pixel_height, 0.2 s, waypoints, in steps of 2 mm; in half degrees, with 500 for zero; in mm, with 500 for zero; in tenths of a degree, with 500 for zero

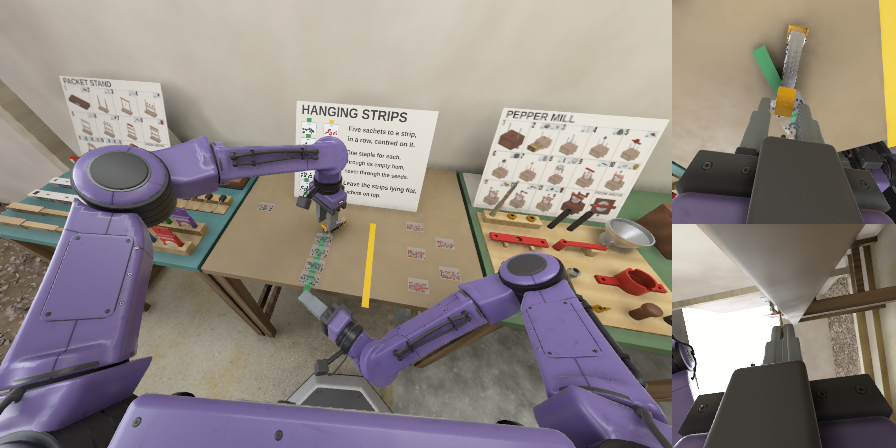R -75 544 218, -76 0 65, 0 100 0, 1. L -27 486 420, -5 100 -5, 68 0 -74, 32. Base. Camera 1306, 0 76 64, 100 0 0

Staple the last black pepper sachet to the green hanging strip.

R305297381500500500499 L328207432500500500500 B500500500
